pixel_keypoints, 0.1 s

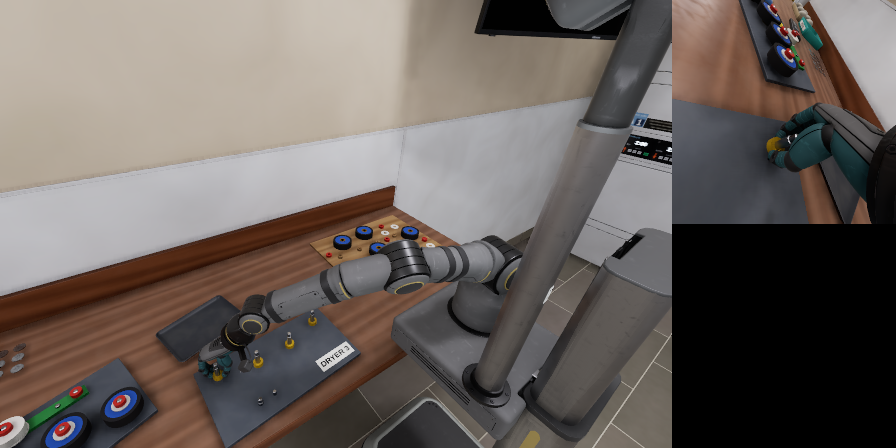R -276 350 739, -3 85 52, -100 -4 0, 17, tips 13 25 104, 17 55 105, 4 54 105. Base. Camera 1540, 3 -86 -51

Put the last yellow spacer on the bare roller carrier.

R373670500387721500377720500t500506498i500495499m500499500 B500500500
